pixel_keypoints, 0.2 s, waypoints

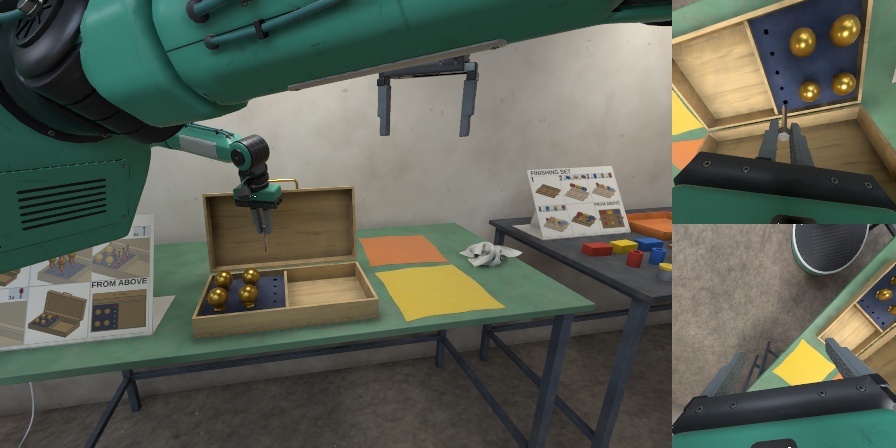R 131 -145 507, 2 95 30, -87 -14 48, 110. L -190 12 893, 6 87 49, -97 -7 24, 16. Base. Camera 494, -2 -95 -30

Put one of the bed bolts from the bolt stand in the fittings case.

R590223500 L426468526430527523439528525 B500500500
